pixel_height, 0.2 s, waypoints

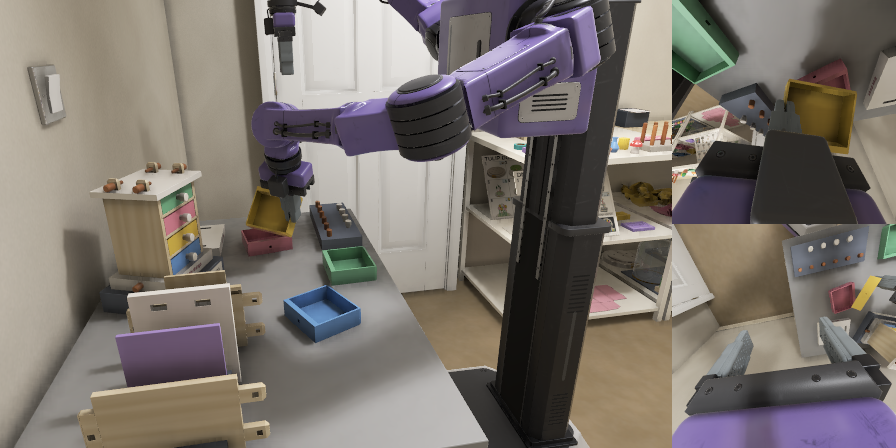R -123 61 1219, 0 100 0, 14 0 -99, 94. L -99 332 923, 4 94 35, -92 -10 37, 2. Base. Camera 428, -1 36 93, 100 3 0

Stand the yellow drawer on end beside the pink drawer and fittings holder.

L295200102522500489498
